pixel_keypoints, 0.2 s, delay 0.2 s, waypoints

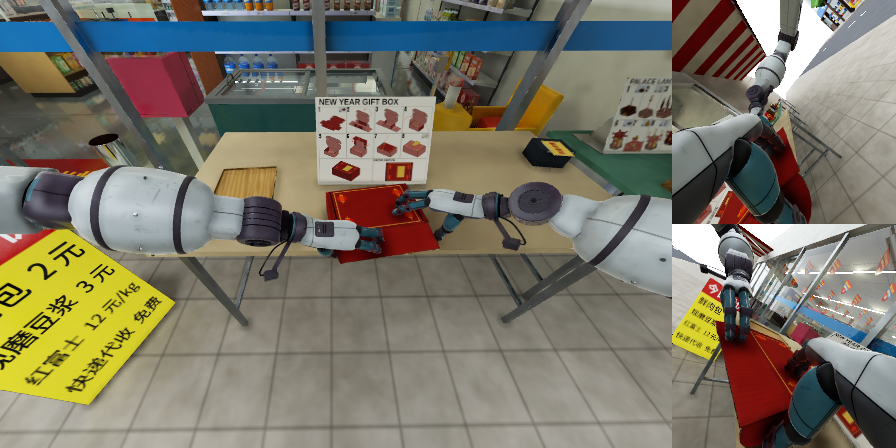R 231 1 637, -35 45 82, -78 -63 1, 108, tips 21 -1 154, 30 127 154, 5 128 153. L 46 68 580, 40 34 85, -92 21 34, 101, tips 21 3 153, 30 -118 155, 6 -119 154. Base. Head 0 48. Camera 1345, 0 -67 -74

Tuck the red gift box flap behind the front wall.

R610467511595519506563483511t500500500i500494501m500494502 L498518509497543505537532511t500499500i501501500m500501500 B500500500
